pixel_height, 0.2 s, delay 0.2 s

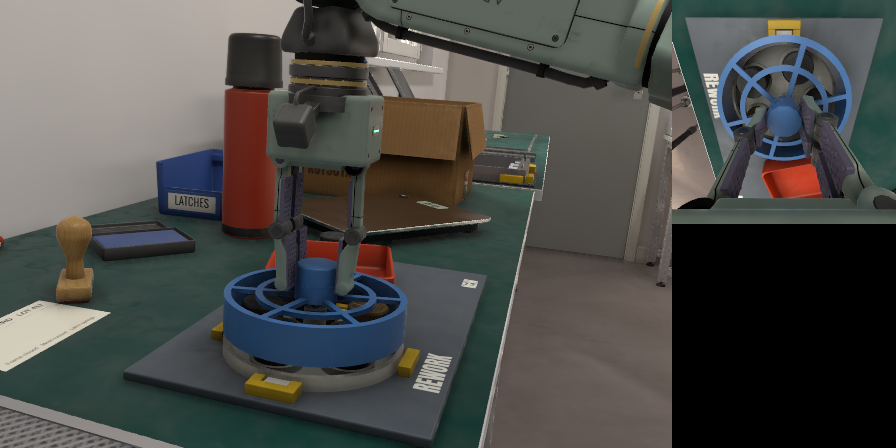R -6 163 535, 0 100 0, -95 0 31, 36. Camera 247, 1 23 97, 100 -6 0

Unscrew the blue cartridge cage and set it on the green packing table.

R317267083500412500491
